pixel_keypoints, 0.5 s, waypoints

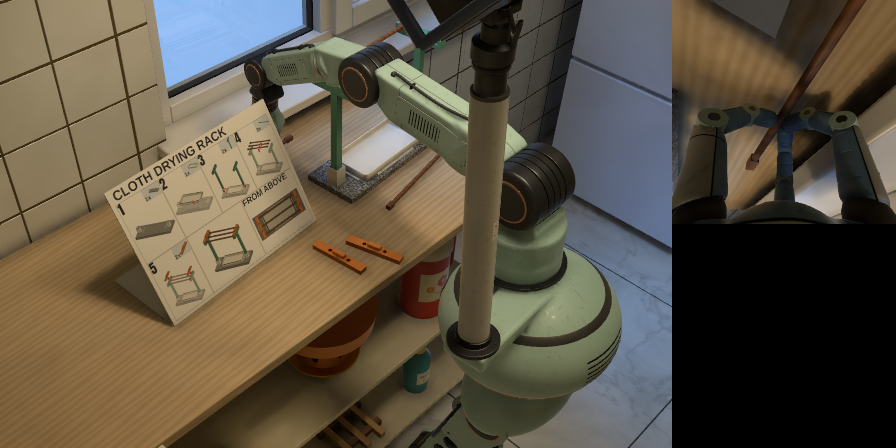R -175 -168 2054, -8 69 72, -71 -55 44, 5, tips 0 -17 132, 6 4 132, -6 4 132. Base. Camera 1289, 0 -74 -67

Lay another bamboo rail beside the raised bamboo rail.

R451212460452281462447276460t500505497i495496496m506496496 B500500500
